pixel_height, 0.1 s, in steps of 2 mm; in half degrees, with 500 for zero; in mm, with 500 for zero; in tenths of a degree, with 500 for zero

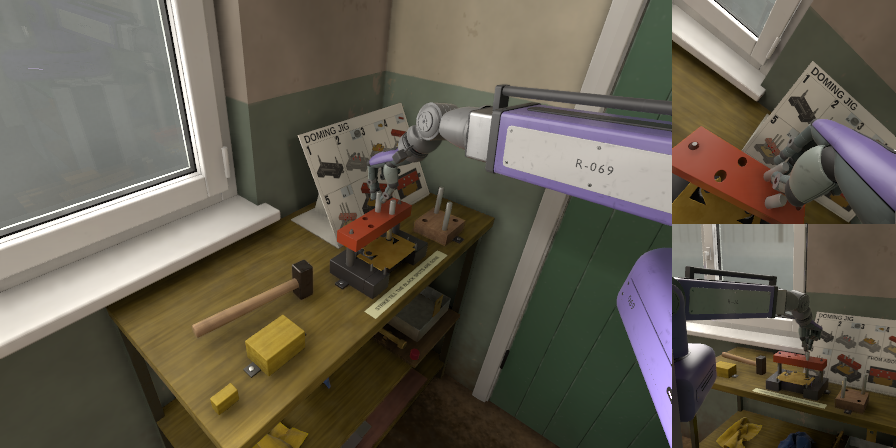R 113 438 796, -1 100 0, -67 0 74, 5, tips 15 38 122, 23 60 122, 6 56 123, -8 28 64, -17 31 57. Base. Camera 1367, 1 55 84, 100 -3 0

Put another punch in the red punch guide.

R378201456500500500495t499512496i499496499m500491496r500500499l501500501
